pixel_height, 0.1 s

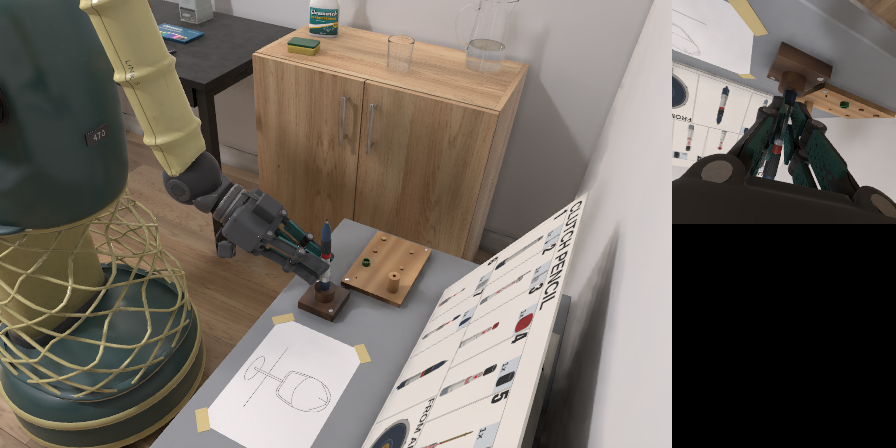R -9 562 611, 82 51 -26, 30 0 96, 12. Base. Camera 642, 3 62 79, 100 -4 0

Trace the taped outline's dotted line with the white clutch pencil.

R313265076500500500488 B500500500
